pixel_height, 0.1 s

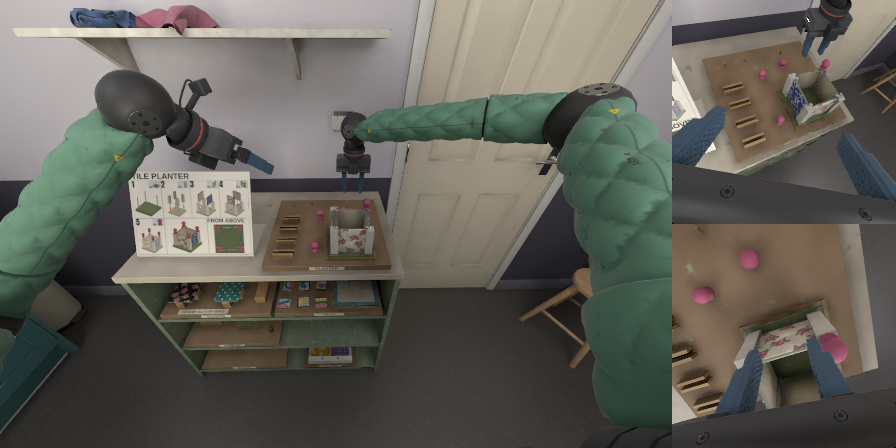R 59 417 747, 0 100 0, 100 0 -8, 44. L -193 212 498, 42 66 62, 84 -2 -54, 110. Base. Camera 623, 0 61 79, 100 0 0

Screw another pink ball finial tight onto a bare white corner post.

R346189195500466500500 L247161411500500500500 B500500500
